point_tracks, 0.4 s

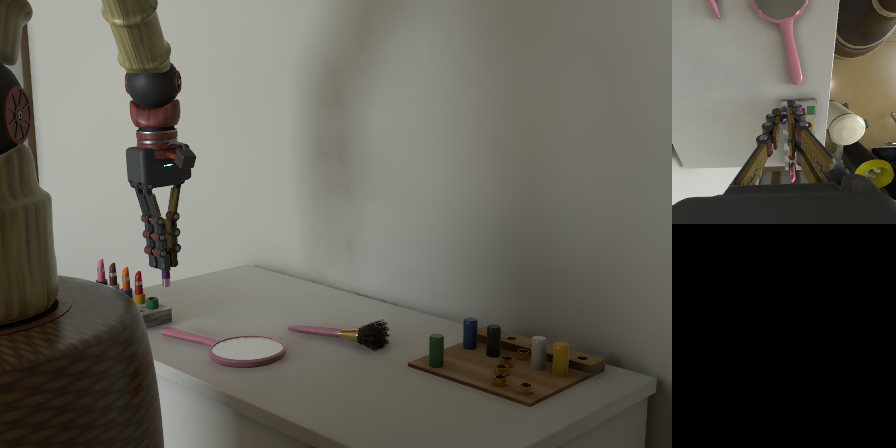R -275 52 1512, 3 98 20, -72 16 -67, 10. Base. Camera 477, -1 -98 -21
0: (159.3, 181.5, 1.487)
1: (172.2, 253.4, 1.522)
2: (156.3, 256.9, 1.502)
base: (0.000, 0.000, 0.000)

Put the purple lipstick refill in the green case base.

0: (145.4, 189.4, 1.500)
1: (157.0, 260.7, 1.534)
2: (142.6, 263.8, 1.516)
